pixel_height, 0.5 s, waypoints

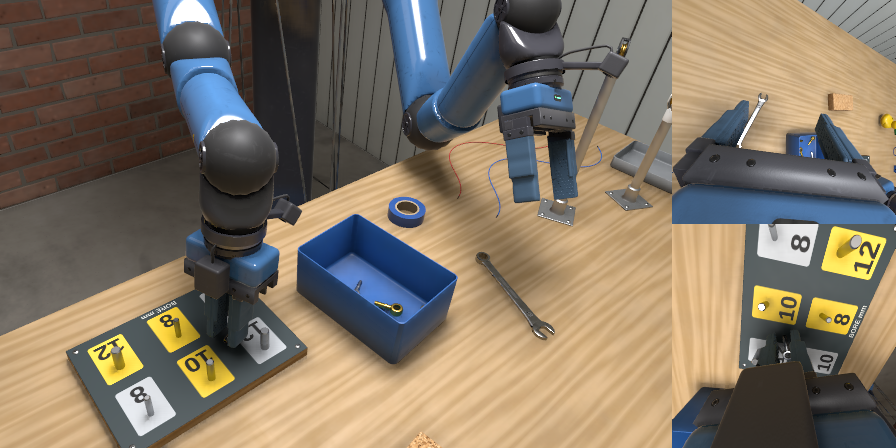R -95 509 431, -8 99 -15, -88 0 47, 20. L 282 358 541, 16 77 -62, -74 -32 -59, 94. Camera 548, 4 62 78, 100 -7 0

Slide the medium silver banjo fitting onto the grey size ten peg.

R226333030500500500480 L546190190
